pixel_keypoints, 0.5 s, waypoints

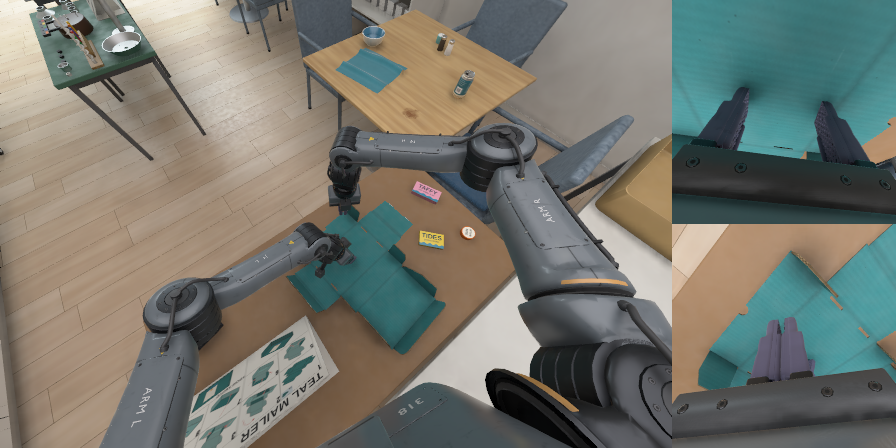R 24 -48 772, -1 42 91, 99 -9 5, 5. L 33 101 822, 28 16 95, -67 -67 31, 70. Base. Camera 808, 0 -42 -91

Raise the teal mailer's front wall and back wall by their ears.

R509454546496471553520491525 L499538511499527512517555508 B500500500
